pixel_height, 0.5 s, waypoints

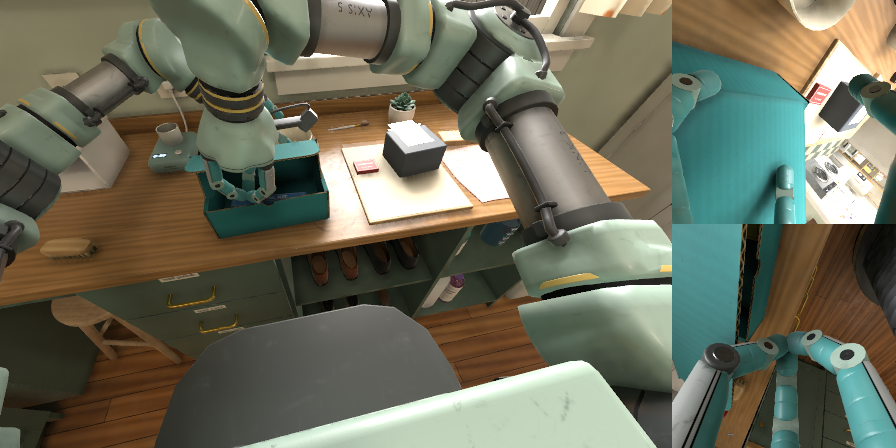R -138 268 295, -21 96 17, -3 17 -99, 0, tips 0 -4 145, 7 6 147, -6 6 147. L -145 315 523, 59 78 23, 14 -38 91, 109, tips 0 63 147, 56 -29 147, -54 -30 147. Base. Camera 446, 0 77 64, 100 0 0

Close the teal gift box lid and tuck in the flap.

R256216111501501500500t500500499i495496497m505496497 L272139127500502502506t500500500i497484498m499498500 B500500500
